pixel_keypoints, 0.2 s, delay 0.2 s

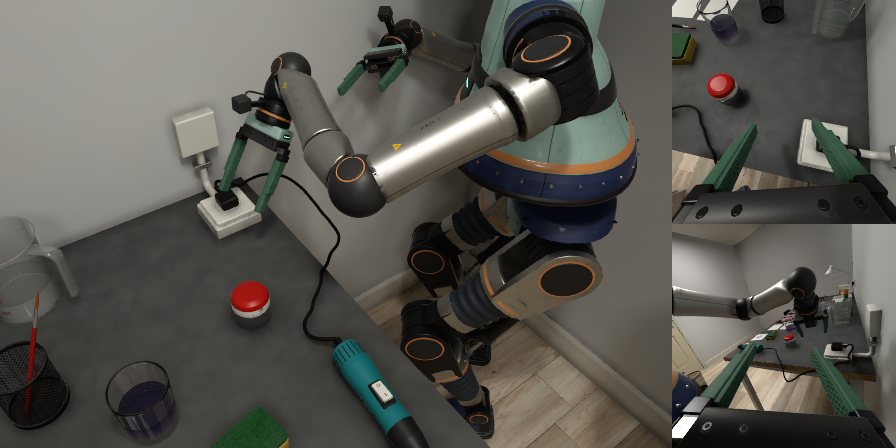R 52 -266 1040, -45 65 -61, -83 -5 56, 80. L -166 -52 955, -40 89 21, -77 -45 45, 80. Camera 721, 0 -74 -68

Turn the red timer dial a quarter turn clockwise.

R550252500 L426404431388497425439521440
